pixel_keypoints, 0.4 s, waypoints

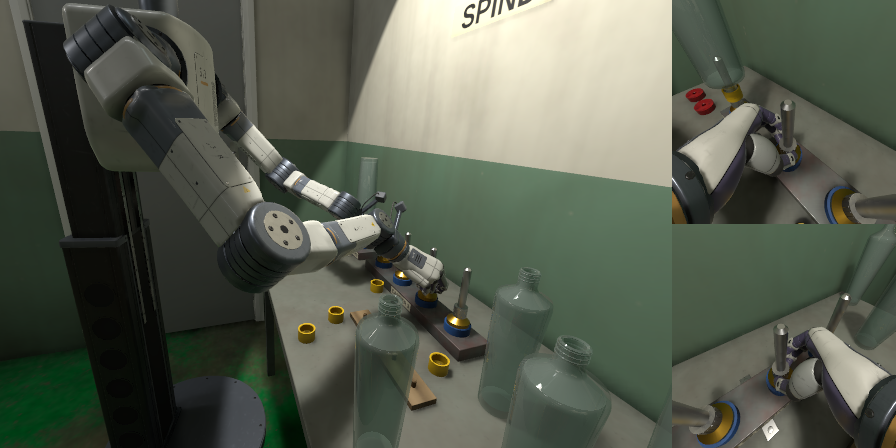R 232 150 762, 28 66 69, 83 20 -52, 19, tips 12 29 123, 24 63 126, 6 64 126, -10 40 60, -21 40 54. L 155 81 971, 52 84 17, -17 29 -94, 19, tips 17 -29 124, 25 -63 126, 6 -63 124, -10 -40 60, -21 -39 54. Base. Camera 1166, 4 -95 -30

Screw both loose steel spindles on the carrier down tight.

R574538543587584506594590507t508525492i497484494m499483492r500501497l500501497 L531485530545538508549535489t500473490i497517494m500510496r500499497l500498498 B500500500
